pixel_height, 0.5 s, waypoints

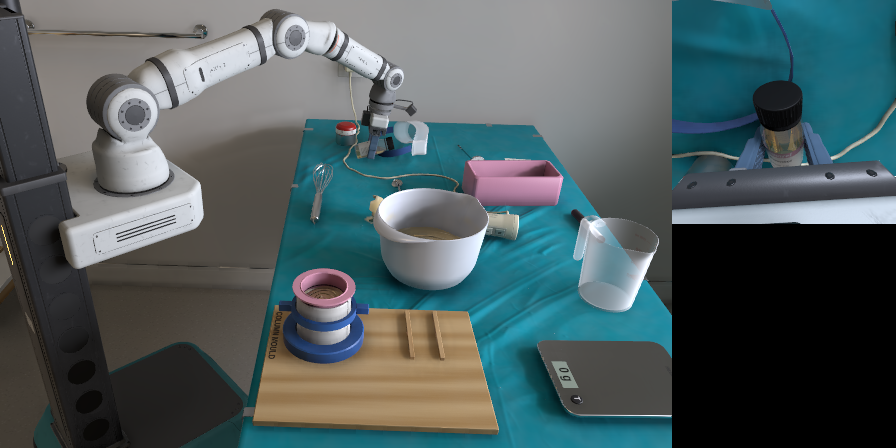R 114 677 1625, -16 99 0, -1 0 -100, 42. Base. Camera 701, 1 49 87, 100 -2 0

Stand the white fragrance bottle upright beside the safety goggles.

R370146037500500500496 B500500500
